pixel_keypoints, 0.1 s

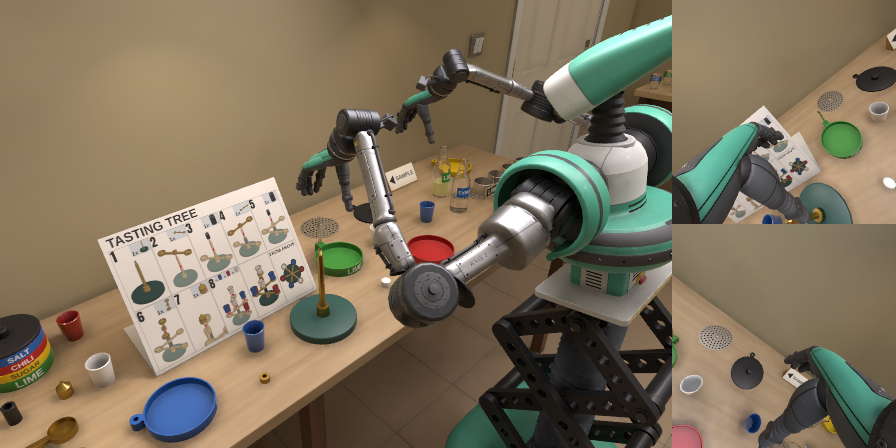R 217 -248 1320, 3 86 50, -65 -37 66, 96, tips 15 -12 123, 21 106 124, 4 106 125, -13 107 122, -28 104 102. L -11 -59 1042, 3 86 50, 65 37 -66, 96, tips 15 12 123, 21 -106 124, 4 -106 125, -13 -107 122, -28 -104 102. Base. Camera 1556, -3 -86 -51

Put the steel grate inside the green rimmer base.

R580300498593373498562357498 L491382498511473498476447498 B512479506
